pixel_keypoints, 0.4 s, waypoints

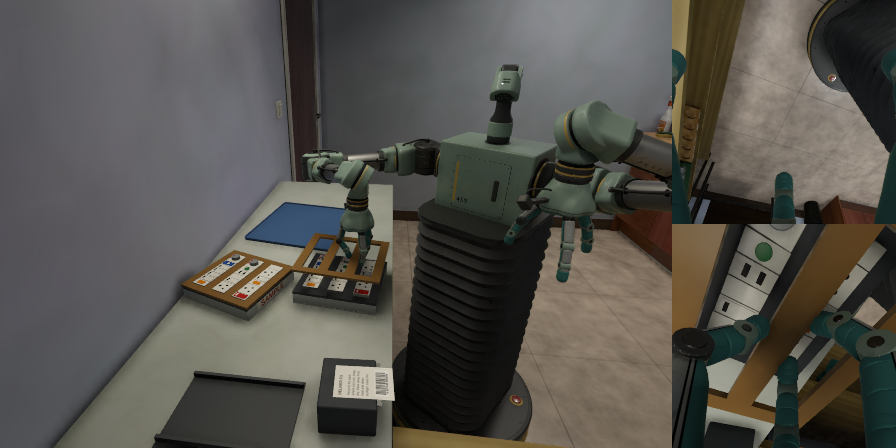R 60 89 1070, 1 90 43, 97 10 -24, 36, tips 0 -21 147, 23 17 150, -23 17 150. L 422 55 720, 1 90 43, -70 -30 65, 142, tips 0 82 147, 71 -41 147, -71 -41 147. Base. Camera 658, -1 -90 -43

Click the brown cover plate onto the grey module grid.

R514498514511553510525554511t500515493i496492498m504492498 L729455500672520500761564500 B500500500
